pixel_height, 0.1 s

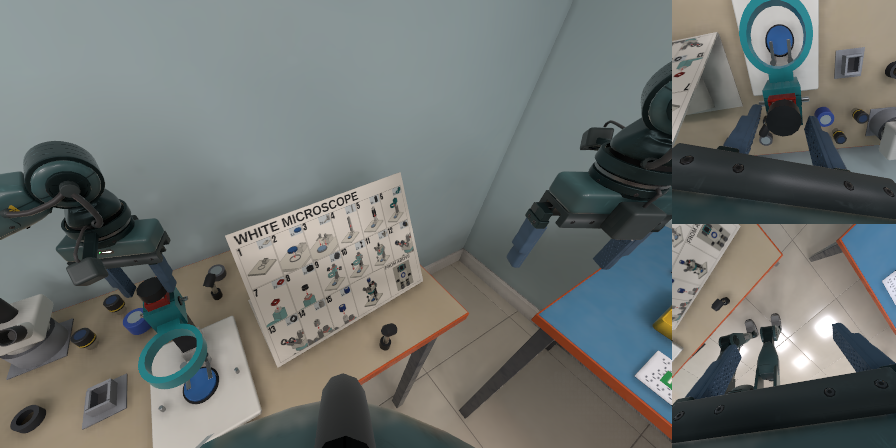R 305 281 249, -1 100 0, 100 1 -2, 110. L -304 372 268, 0 100 0, -99 0 -16, 53. Base. Camera 611, 0 66 75, 100 0 0

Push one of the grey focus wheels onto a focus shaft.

R560257330 L143278258500500500500
